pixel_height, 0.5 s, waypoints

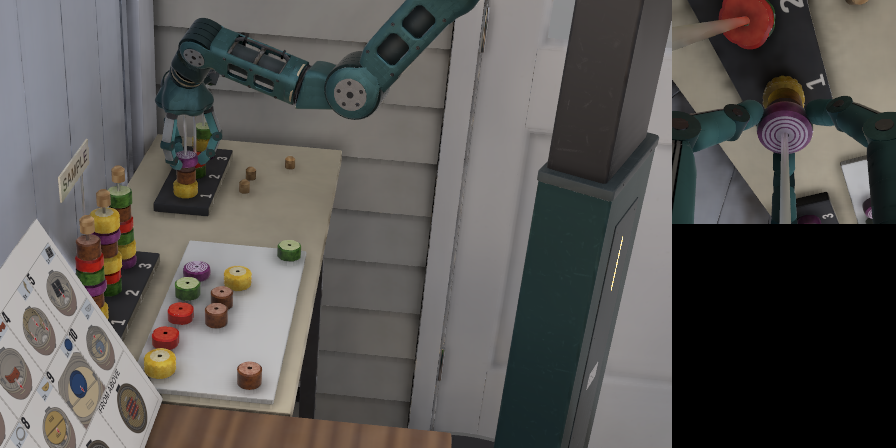R -223 800 1667, 0 100 0, 56 0 -83, 37, tips 0 -27 152, 24 14 152, -23 13 152. Base. Camera 894, 3 48 87, 100 -6 0

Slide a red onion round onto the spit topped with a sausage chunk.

R184152101500500500505t500498500i502501500m498501500 B500500500
